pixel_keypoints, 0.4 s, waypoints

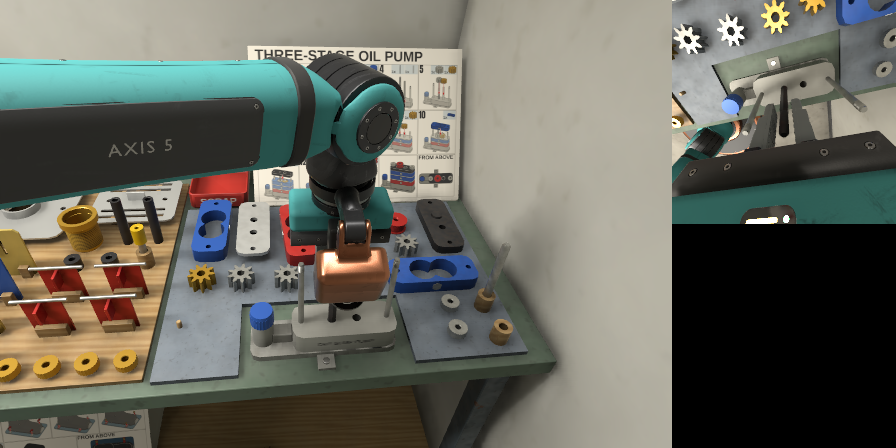R -1 65 546, -6 77 63, 99 -3 12, 21. Camera 512, 5 -78 -63

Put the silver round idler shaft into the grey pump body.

R518371401492509417527507416
